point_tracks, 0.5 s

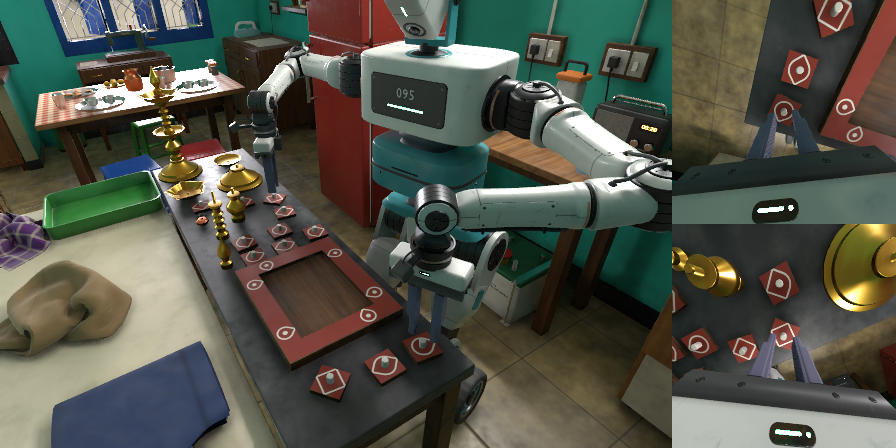R -194 -118 1264, 5 84 54, 6 -55 84, 30. L 163 194 752, 5 84 55, -83 -27 49, 30. Base. Camera 634, -5 -84 -55
0: (266.9, 148.5, 1.198)
1: (270.7, 188.8, 1.243)
2: (273.8, 181.2, 1.285)
10: (428.1, 279.0, 0.687)
11: (410.9, 323.4, 0.765)
12: (436.3, 334.0, 0.740)
base: (0.000, 0.000, 0.000)

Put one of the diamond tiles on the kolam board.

0: (268.1, 156.8, 1.211)
1: (271.8, 196.3, 1.255)
2: (274.9, 188.5, 1.297)
10: (428.2, 279.0, 0.687)
11: (410.9, 323.4, 0.764)
12: (436.4, 334.0, 0.740)
